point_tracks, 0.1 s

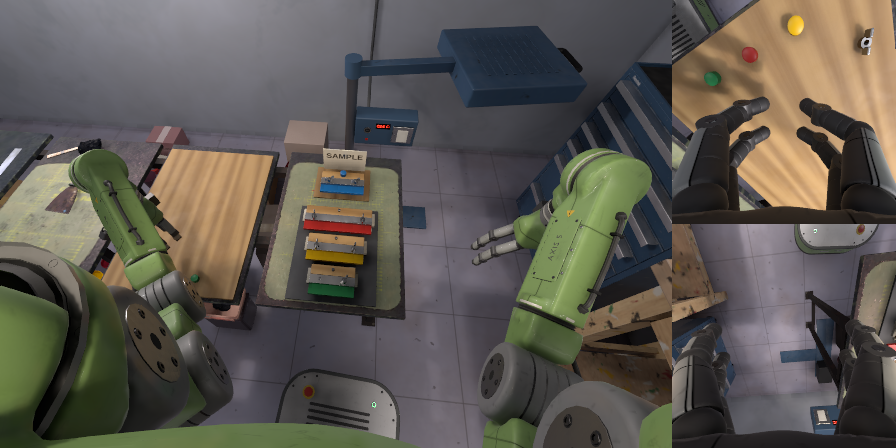R 374 73 634, 0 53 85, -99 -14 9, 126, tips 18 -74 147, 18 74 147, -18 74 147, -18 -74 147. L -455 34 792, 1 53 85, -82 -48 31, 31, tips 18 23 146, 18 -23 147, -18 -24 146, -18 23 147. Base. Camera 780, 0 -53 -85
0: (545.7, 228.1, 0.532)
1: (548.1, 262.7, 0.627)
2: (476.4, 252.1, 0.640)
3: (0.018, -0.074, 0.147)
4: (0.018, 0.074, 0.147)
5: (-0.018, 0.074, 0.147)
6: (-0.018, -0.074, 0.147)
10: (136.9, 210.1, 0.690)
11: (156.6, 231.2, 0.799)
12: (169.0, 240.7, 0.784)
13: (0.018, 0.023, 0.146)
14: (0.018, -0.023, 0.147)
15: (-0.018, -0.024, 0.146)
16: (-0.018, 0.023, 0.147)
base: (0.000, 0.000, 0.000)

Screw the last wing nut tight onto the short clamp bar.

0: (545.4, 227.9, 0.532)
1: (547.9, 262.6, 0.627)
2: (476.2, 252.0, 0.641)
10: (115.3, 212.9, 0.697)
11: (136.5, 234.2, 0.805)
12: (150.2, 242.3, 0.792)
14: (0.018, -0.024, 0.147)
15: (-0.018, -0.023, 0.146)
16: (-0.018, 0.024, 0.147)
